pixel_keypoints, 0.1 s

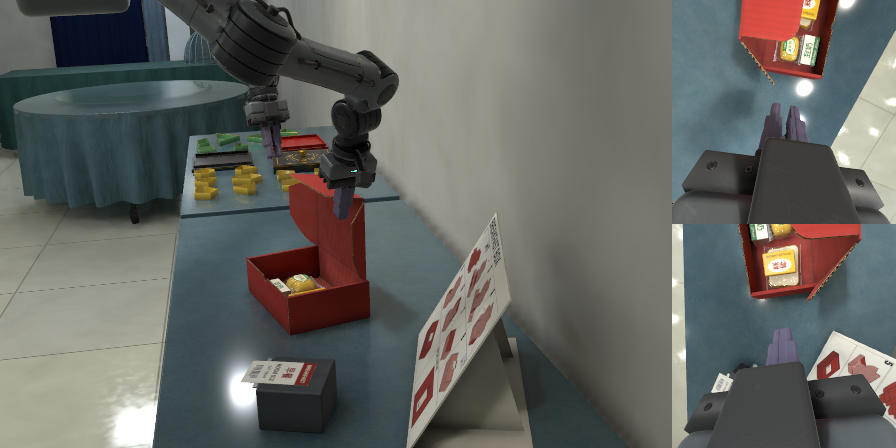R 10 -26 1479, -12 79 60, 90 -17 41, 0. L -149 -173 1871, 17 98 -3, -92 15 -36, 10. Base. Camera 1479, -4 -95 -30

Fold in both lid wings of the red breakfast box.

R527378506516458506525455506 L435318507441391507447390505 B500500500
